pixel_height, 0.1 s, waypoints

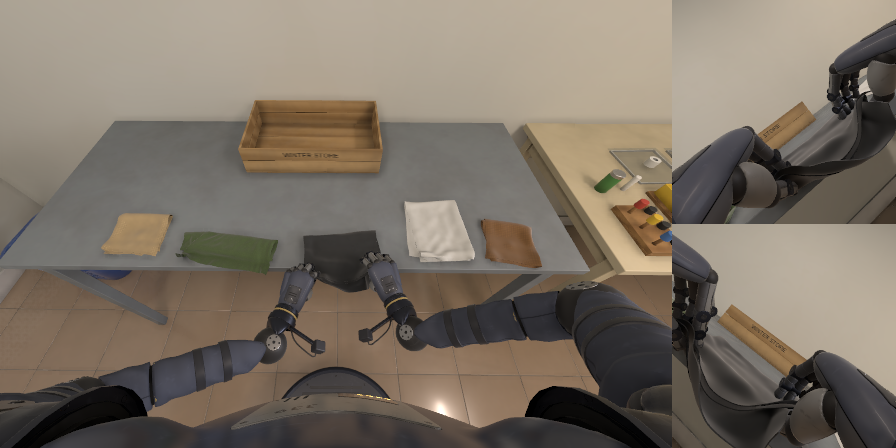R 85 684 332, -24 70 67, -24 -72 66, 14, tips 15 31 124, 21 61 126, 4 61 125, -12 58 122, -28 61 109. L -60 687 306, 23 72 65, -23 69 -68, 0, tips 15 -38 126, 22 -53 126, 3 -52 127, -13 -47 122, -28 -49 110. Base. Head 0 55. Camera 706, 0 82 57, 100 0 0

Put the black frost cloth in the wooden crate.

R366267019499501500488t500506500i500492500m500493500r500494499l500493500 L314274019502500500500t502473490i498515495m501510495r500499500l500499500 E500500
